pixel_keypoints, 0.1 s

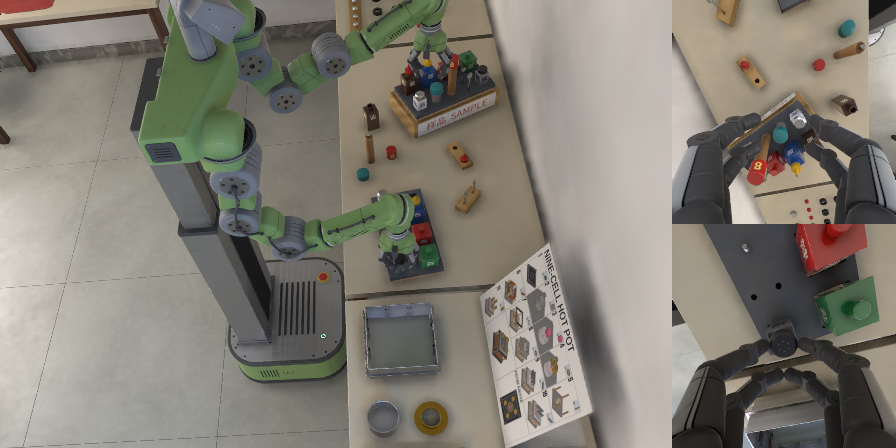R 178 106 1771, 11 57 82, 97 11 -21, 31, tips 18 -23 146, 18 24 147, -18 7 142, -18 -8 142. L 283 -463 1882, 11 57 82, -96 -14 23, 52, tips 18 34 147, 18 -34 147, -18 -34 147, -18 34 147. Base. Camera 1612, -11 -57 -82

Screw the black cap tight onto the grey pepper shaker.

R561516493552549494573552493t501493500i500506500m500514503r500487503 L585244507573285510596297503t500500500i500500500m500500500r500500500 B500500500
